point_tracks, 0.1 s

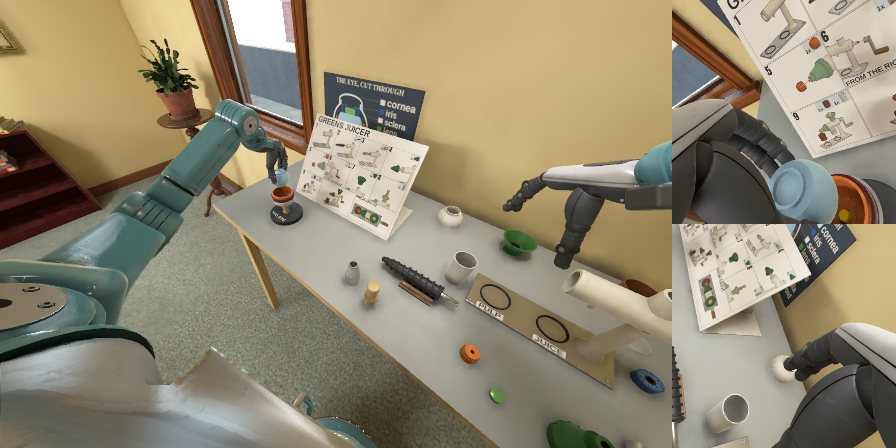R 309 9 348, 0 72 70, -3 -70 72, 96, tips 15 -12 123, 21 106 124, 4 106 125. L -178 -158 698, 0 72 70, -21 68 -70, 50, tips 15 -11 124, 21 -77 126, 4 -76 125. Base. Camera 544, 0 -72 -70
0: (596.9, 157.4, 0.264)
1: (562.0, 258.8, 0.307)
2: (511.8, 204.6, 0.390)
3: (0.015, -0.012, 0.123)
4: (0.021, 0.106, 0.124)
5: (0.004, 0.106, 0.125)
10: (270.1, 134.2, 0.615)
11: (273.2, 178.5, 0.674)
12: (282.1, 166.7, 0.723)
13: (0.015, -0.011, 0.124)
14: (0.021, -0.077, 0.126)
15: (0.004, -0.076, 0.125)
base: (0.000, 0.000, 0.000)

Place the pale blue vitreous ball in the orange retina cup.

10: (270.2, 134.5, 0.614)
11: (274.3, 177.4, 0.679)
12: (281.3, 168.1, 0.718)
13: (0.015, -0.020, 0.124)
14: (0.021, -0.072, 0.125)
15: (0.004, -0.072, 0.125)
